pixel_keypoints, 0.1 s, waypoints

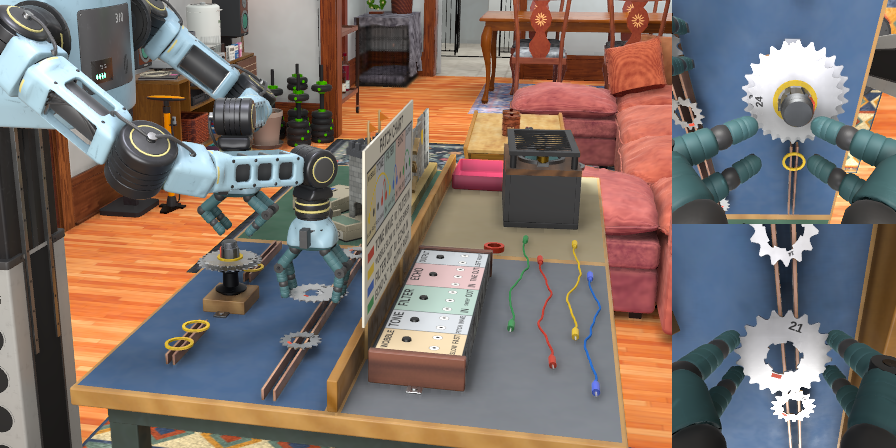R -38 114 1687, 1 96 29, 96 7 -27, 74, tips 19 -45 131, 19 45 131, -19 45 131, -19 -46 131. L -178 21 1774, 0 96 29, -97 -6 22, 38, tips 19 27 112, 19 -27 111, -19 -27 111, -19 27 112. Base. Camera 1482, -1 -96 -29

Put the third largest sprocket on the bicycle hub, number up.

R465470501447563504487573498t500514500i500477499m500478499r500522499 L429409527415499527447503526t500500500i500499501m500499501r500501500 B500500500
